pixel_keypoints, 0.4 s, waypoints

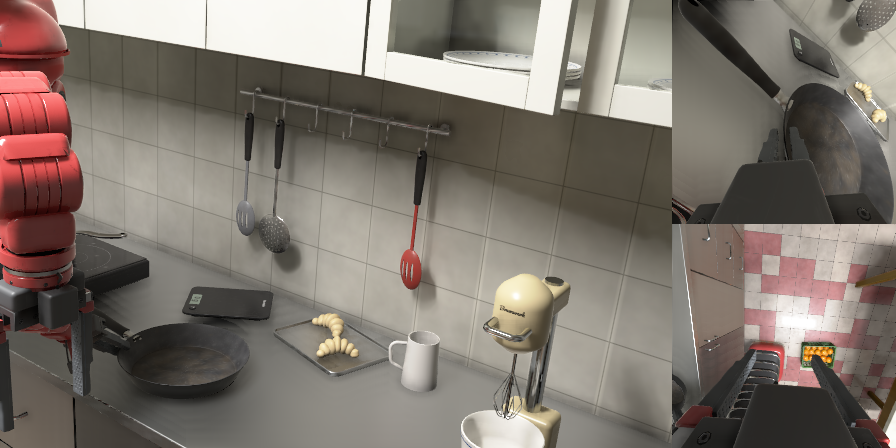R -302 182 801, -8 95 32, -58 22 -79, 80. L -465 266 1662, 36 39 85, 88 -45 -17, 16. Camera 862, 7 -95 -32

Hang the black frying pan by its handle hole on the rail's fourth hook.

R205601500250732500166789500 L259668513300693508286704508
